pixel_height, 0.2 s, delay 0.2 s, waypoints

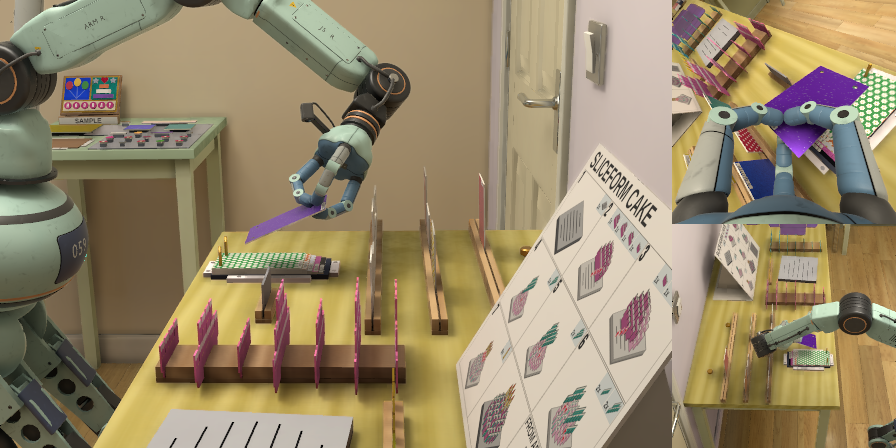R -40 349 1323, -43 55 -71, -21 70 68, 3, tips 0 -10 133, 9 3 133, -7 4 143. Base. Camera 463, -1 27 96, 100 2 0

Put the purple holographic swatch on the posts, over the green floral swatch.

R304225074500502520497t500501500i499501500m506497496 B500500500
